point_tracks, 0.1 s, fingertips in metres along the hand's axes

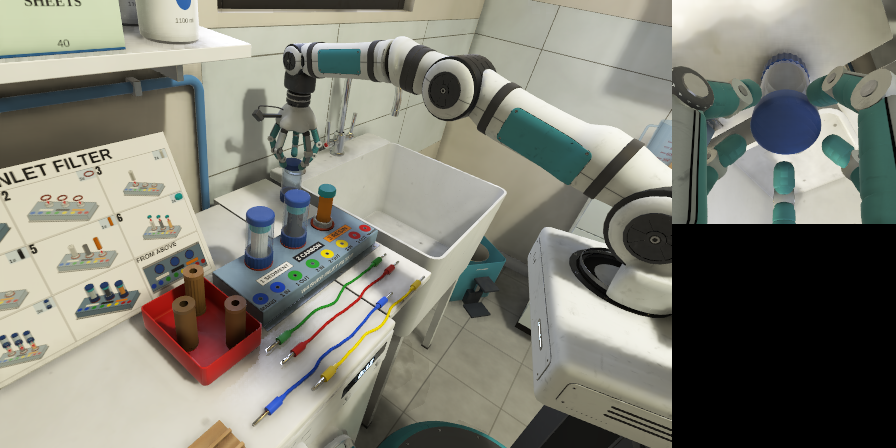R -114 -176 1049, -14 81 56, 56 -40 72, 62, tips 0 -39 146, 37 -12 146, 23 32 146, -23 32 146, -37 -12 147. Base. Camera 599, 14 -81 -57
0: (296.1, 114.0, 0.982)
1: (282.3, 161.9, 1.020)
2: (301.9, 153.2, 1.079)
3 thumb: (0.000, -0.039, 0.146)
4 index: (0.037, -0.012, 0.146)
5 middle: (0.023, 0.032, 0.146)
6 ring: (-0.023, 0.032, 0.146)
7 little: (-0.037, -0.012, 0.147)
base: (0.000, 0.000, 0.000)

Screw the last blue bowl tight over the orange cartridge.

0: (295.8, 119.1, 0.990)
1: (284.0, 165.5, 1.034)
2: (299.8, 158.3, 1.082)
3 thumb: (0.000, -0.033, 0.146)
4 index: (0.030, -0.010, 0.146)
5 middle: (0.019, 0.026, 0.146)
6 ring: (-0.019, 0.026, 0.146)
7 little: (-0.031, -0.010, 0.147)
